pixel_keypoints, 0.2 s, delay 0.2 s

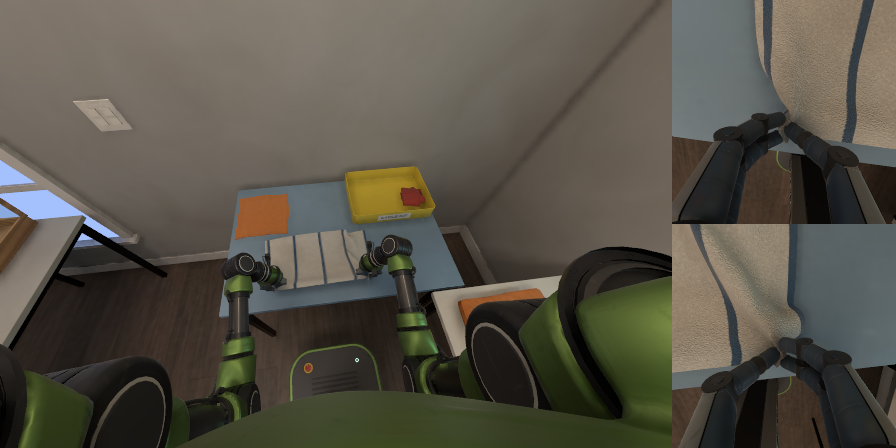R 134 196 896, 6 50 86, 99 -15 1, 0, tips 0 -13 144, 12 3 145, -12 2 146. L -239 239 868, -8 51 85, 99 -8 14, 0, tips 0 9 146, 12 -7 147, -12 -6 147. Base. Head -8 56. Camera 1698, 0 -56 -83

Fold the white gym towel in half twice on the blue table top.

R529571527526587520531586519t500510496i500495498m500491496 L442589532447603524441604523t500486493i500510495m500511494 B500500500
